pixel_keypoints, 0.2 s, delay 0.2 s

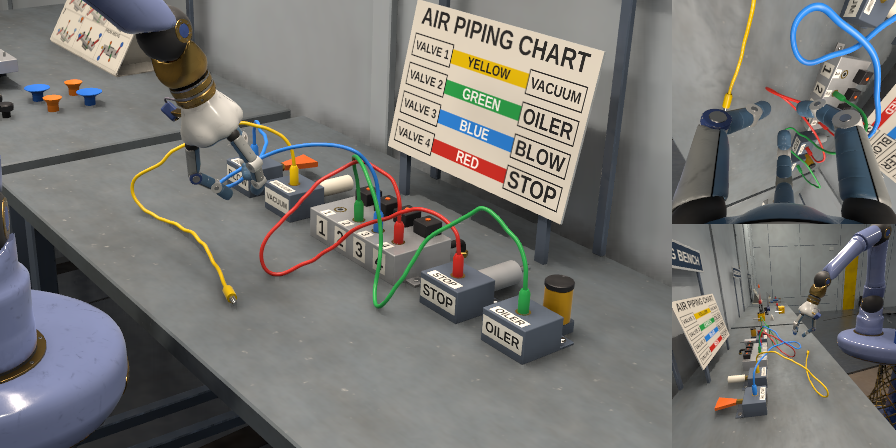R -136 -60 1560, 36 76 54, 89 -46 5, 37, tips 0 -26 146, 22 12 147, -24 14 147. Base. Camera 714, 1 -92 -40

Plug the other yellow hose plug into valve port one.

R374383491378512471412494479t500500500i501501500m502498500 B500500500
